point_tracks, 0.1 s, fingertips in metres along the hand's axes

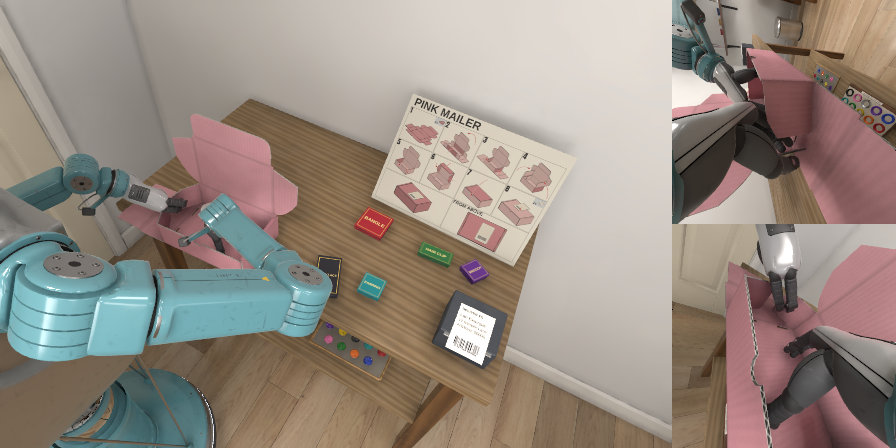R -299 30 1025, -8 62 78, -38 -74 55, 96, tips 16 -10 123, 21 104 125, 4 106 125. L -418 -55 1051, 20 2 98, -92 -34 19, 17, tips 15 -30 124, 21 -62 125, 4 -63 125. Base. Camera 841, 8 -64 -76
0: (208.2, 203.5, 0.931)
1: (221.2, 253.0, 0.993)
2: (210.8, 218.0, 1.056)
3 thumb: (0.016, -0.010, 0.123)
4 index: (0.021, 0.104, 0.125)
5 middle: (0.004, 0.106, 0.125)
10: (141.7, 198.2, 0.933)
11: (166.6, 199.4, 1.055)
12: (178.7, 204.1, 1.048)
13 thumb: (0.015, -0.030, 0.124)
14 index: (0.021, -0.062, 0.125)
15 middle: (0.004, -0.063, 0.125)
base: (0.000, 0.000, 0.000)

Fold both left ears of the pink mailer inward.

0: (208.9, 206.5, 0.937)
1: (221.0, 254.5, 0.999)
2: (212.0, 223.3, 1.059)
3 thumb: (0.016, -0.007, 0.123)
4 index: (0.021, 0.106, 0.125)
5 middle: (0.004, 0.098, 0.126)
10: (139.2, 193.7, 0.922)
11: (162.8, 194.7, 1.044)
12: (178.6, 200.9, 1.035)
13 thumb: (0.015, -0.025, 0.124)
14 index: (0.021, -0.069, 0.125)
15 middle: (0.004, -0.069, 0.125)
